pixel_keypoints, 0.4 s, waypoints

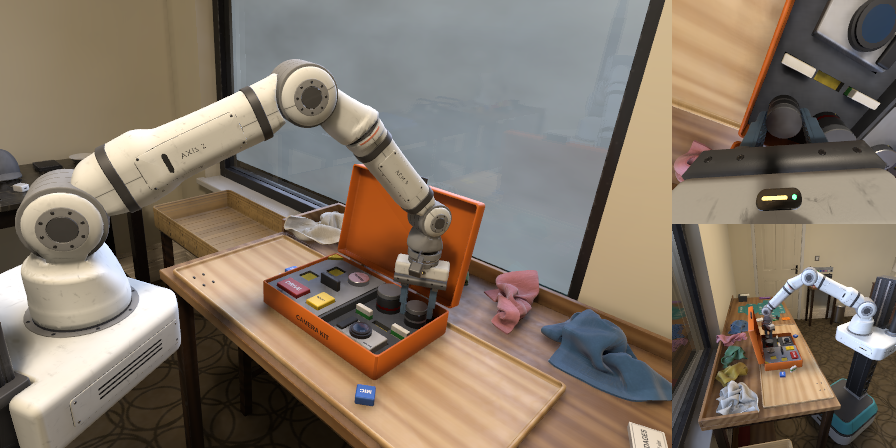R 179 191 1051, -5 92 39, -96 -15 23, 47. Camera 645, 5 -92 -39

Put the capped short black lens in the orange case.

R585560502591635504566627502
